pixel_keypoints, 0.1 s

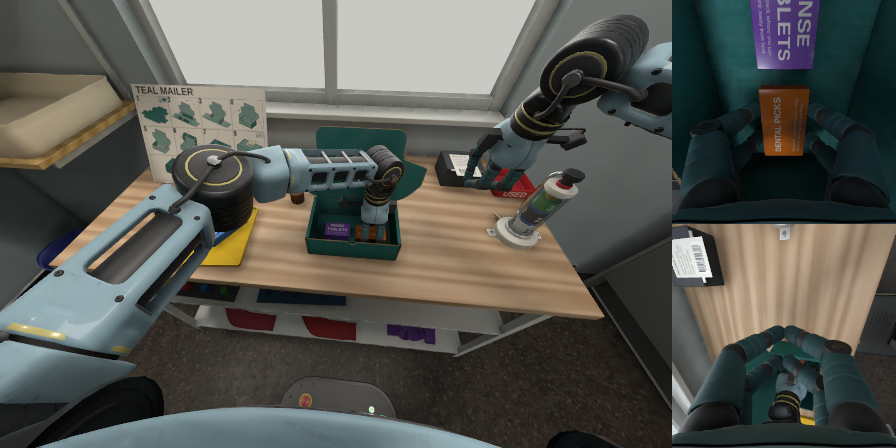R 287 -87 448, 3 41 91, -9 91 -41, 0, tips 19 -6 130, 19 7 130, -19 5 130, -19 -8 130. L 96 24 628, 1 63 77, 9 -77 63, 42, tips 19 29 131, 19 -29 131, -19 -29 131, -19 29 131. Base. Head 6 50. Camera 522, 0 -63 -77

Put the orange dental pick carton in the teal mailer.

R685364500640428500642440500t500501499i500497499m500497499r500503499 L538466500533502493533522507t500498500i500503500m500503499r500496500 B500500500
